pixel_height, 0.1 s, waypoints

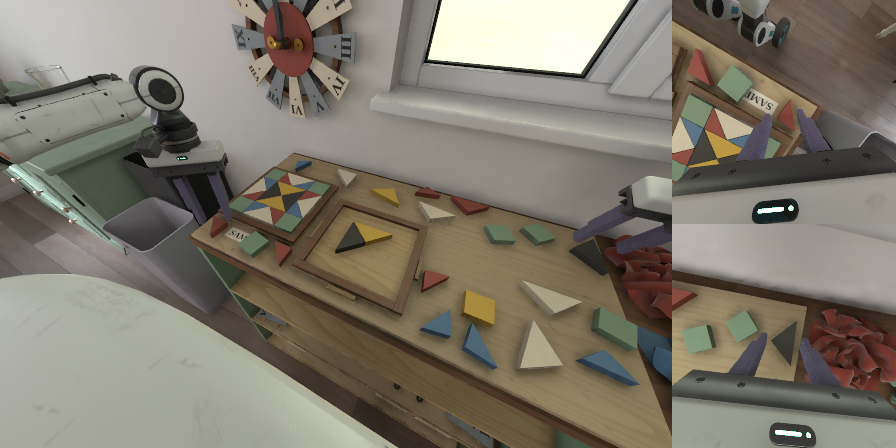R 553 360 296, 13 95 29, 91 0 -41, 63. L -286 368 379, 2 99 -12, -98 -1 -20, 48. Base. Head 27 46. Camera 424, 0 72 69, 100 0 0

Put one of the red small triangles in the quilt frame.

R601239065499500501500 L216219042 B500500500 E505497
